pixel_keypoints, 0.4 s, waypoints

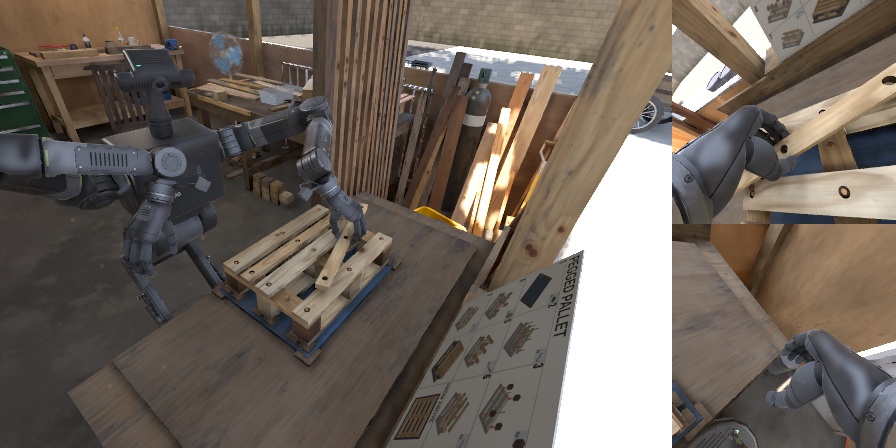R -401 82 740, -5 81 58, -27 55 -79, 62, tips 15 8 125, 21 85 126, 4 85 126, -12 85 122, -27 88 109. L 26 39 915, -5 81 58, -94 -23 25, 28, tips 15 -26 124, 21 -69 125, 4 -70 125, -13 -69 122, -28 -68 109. Base. Camera 726, 5 -81 -58

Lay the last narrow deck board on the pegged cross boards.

R311487500339534503312571496t500500500i500500500m500500500r500500500l500500500 L498480454491532460501539456t500473491i500514496m500507498r501505498l500499500 B500500500
